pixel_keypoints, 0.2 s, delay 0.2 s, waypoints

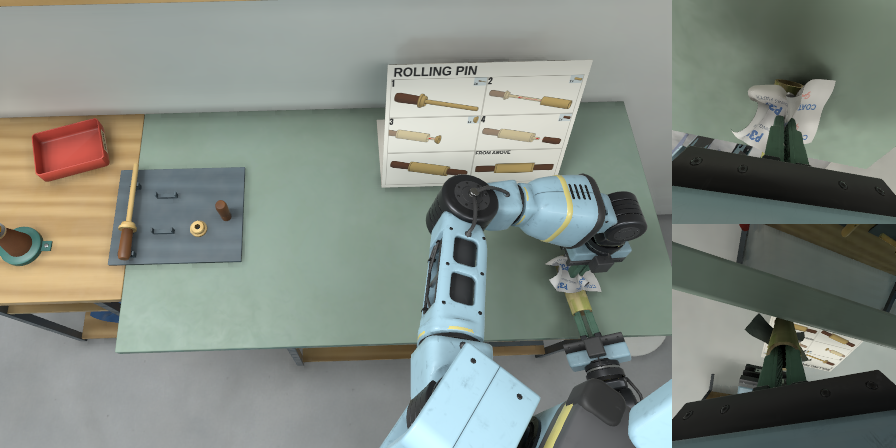R 517 177 1067, -8 -84 54, -87 32 38, 7. L 514 101 1077, 2 54 84, 100 -7 2, 3. Base. Camera 1097, 0 -37 -93

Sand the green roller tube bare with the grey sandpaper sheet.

R762708499752620496732628503 L760534499744575499730577499 B500500500
